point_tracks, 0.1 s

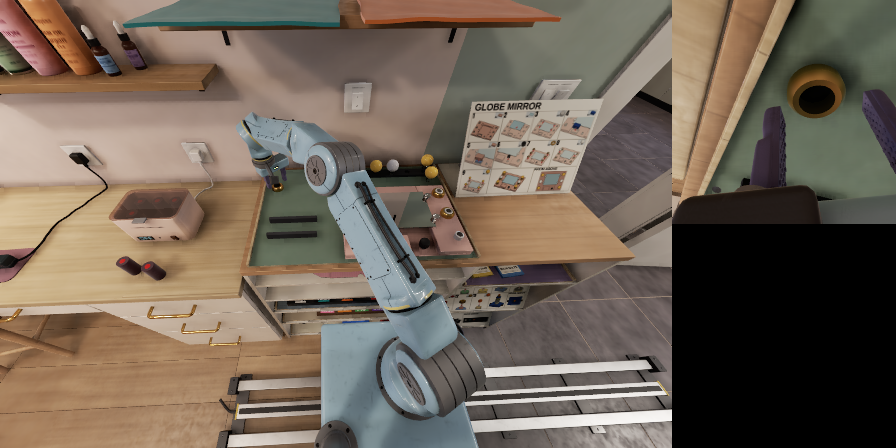R -229 -139 788, -1 63 78, 74 -52 42, 51. Base. Camera 576, 0 -62 -79
0: (260.8, 153.3, 0.694)
1: (260.4, 187.8, 0.772)
2: (278.1, 178.8, 0.803)
base: (0.000, 0.000, 0.000)

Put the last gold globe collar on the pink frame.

0: (262.3, 157.8, 0.708)
1: (266.5, 188.6, 0.795)
2: (274.1, 184.7, 0.808)
